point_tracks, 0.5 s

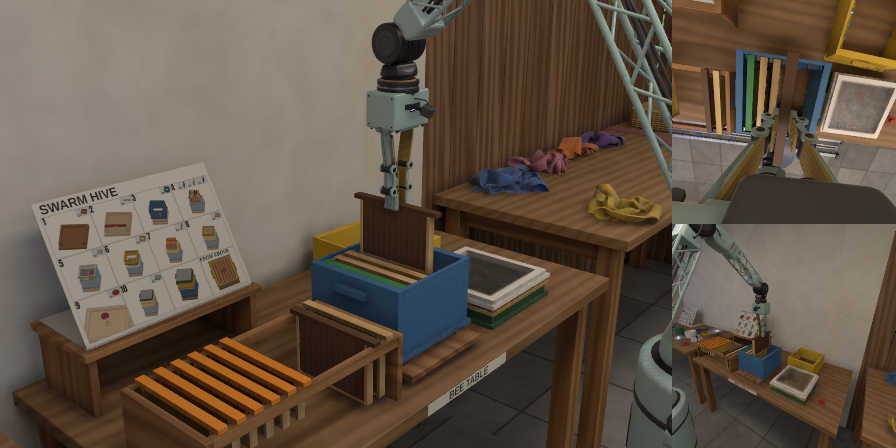R 134 -58 1719, 1 94 33, 68 -25 69, 19. Base. Camera 874, -1 -94 -34
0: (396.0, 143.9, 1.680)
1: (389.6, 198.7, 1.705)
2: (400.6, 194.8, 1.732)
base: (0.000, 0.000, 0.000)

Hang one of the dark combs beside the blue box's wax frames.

0: (395.3, 190.2, 1.715)
1: (391.5, 242.1, 1.747)
2: (397.1, 239.7, 1.761)
